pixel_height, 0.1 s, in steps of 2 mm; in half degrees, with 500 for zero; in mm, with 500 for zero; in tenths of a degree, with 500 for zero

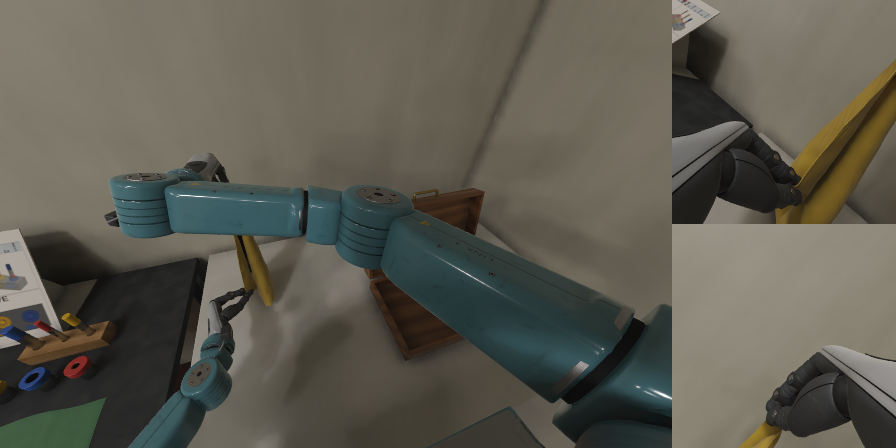R -251 259 426, -2 82 57, -3 -57 82, 0, tips 16 40 125, 23 48 125, 7 48 126. L -246 535 348, 44 25 86, 89 -1 -45, 0, tips 14 -38 126, 24 -47 125, 7 -49 126. Base. Camera 1440, 0 64 77, 100 0 0

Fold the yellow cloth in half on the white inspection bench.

R233187590500500500500t500513495i499496499m499494497 L240284461503518496500t502484495i498505498m499507497
